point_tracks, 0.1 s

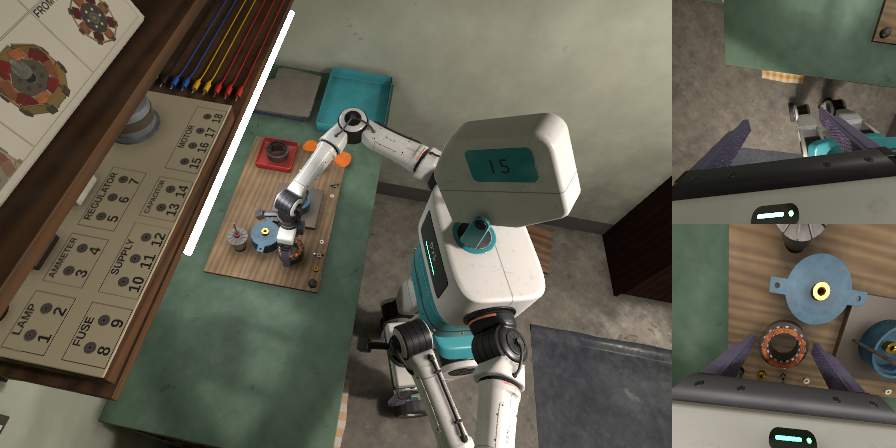R -149 81 1374, -6 54 84, 17 -82 54, 106. L 127 353 999, -6 54 84, -9 -84 53, 128. Base. Camera 2103, 6 -54 -84
0: (288.9, 228.4, 1.274)
1: (285.5, 264.3, 1.340)
2: (294.1, 231.6, 1.408)
10: (397.6, 357.0, 0.898)
11: (383.4, 339.7, 1.039)
12: (393.3, 403.5, 0.960)
base: (0.000, 0.000, 0.000)

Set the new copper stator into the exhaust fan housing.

0: (289.0, 228.5, 1.275)
1: (285.6, 264.4, 1.342)
2: (294.2, 231.7, 1.410)
10: (397.7, 357.0, 0.899)
11: (383.5, 339.8, 1.039)
12: (393.5, 403.5, 0.961)
